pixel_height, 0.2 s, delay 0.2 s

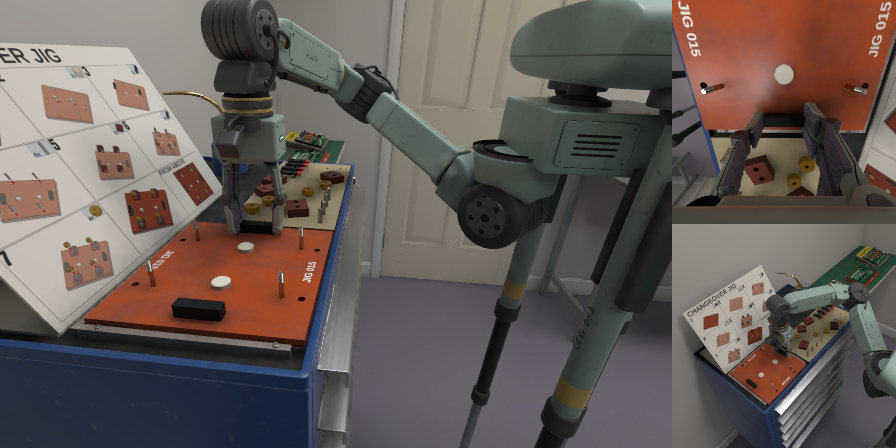R -112 220 477, 0 100 0, -99 0 11, 49. Base. Camera 260, 1 43 90, 100 -3 0

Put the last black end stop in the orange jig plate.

R256218040500500500515 B500500500
